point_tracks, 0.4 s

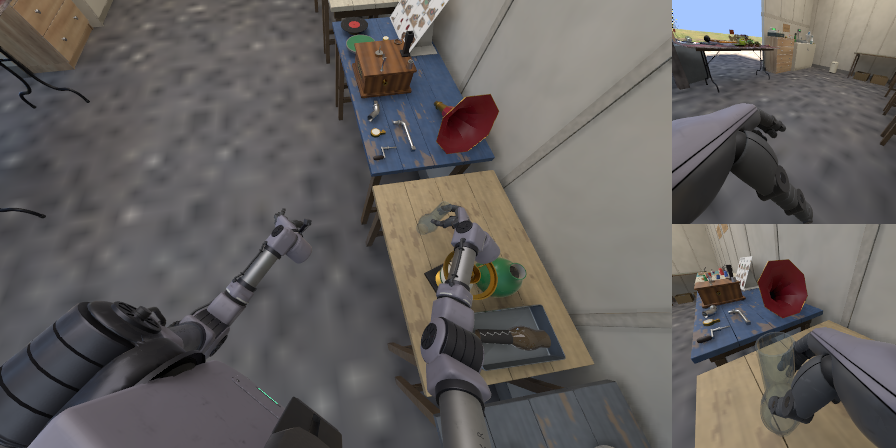R 379 -29 833, -47 -6 88, 64 -70 30, 37, tips 14 21 124, 23 74 125, 5 73 125, -11 40 59, -27 38 54. L -163 -24 901, 25 -25 94, 91 40 -13, 96, tips 15 12 123, 26 -105 124, 5 -106 125, -16 -106 122, -40 -102 103. Base. Camera 1596, 0 -39 -92
0: (469.0, 216.3, 0.728)
1: (432.9, 220.6, 0.825)
2: (440.7, 210.0, 0.842)
3: (0.014, 0.021, 0.124)
4: (0.023, 0.074, 0.125)
5: (0.005, 0.073, 0.125)
6: (-0.011, 0.040, 0.059)
7: (-0.027, 0.038, 0.054)
10: (280.2, 224.7, 0.788)
11: (307.3, 222.8, 0.893)
12: (281.8, 211.4, 0.908)
13: (0.015, 0.012, 0.123)
14: (0.026, -0.105, 0.124)
15: (0.005, -0.106, 0.125)
16: (-0.016, -0.106, 0.122)
17: (-0.040, -0.102, 0.103)
base: (0.000, 0.000, 0.000)

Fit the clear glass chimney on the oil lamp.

0: (481.4, 208.1, 0.665)
1: (442.1, 211.7, 0.765)
2: (448.5, 203.6, 0.777)
3: (0.017, 0.042, 0.119)
4: (0.022, 0.061, 0.123)
5: (0.005, 0.062, 0.122)
6: (-0.011, 0.041, 0.057)
7: (-0.027, 0.039, 0.052)
10: (280.3, 224.6, 0.788)
11: (307.3, 222.7, 0.893)
12: (281.8, 211.4, 0.908)
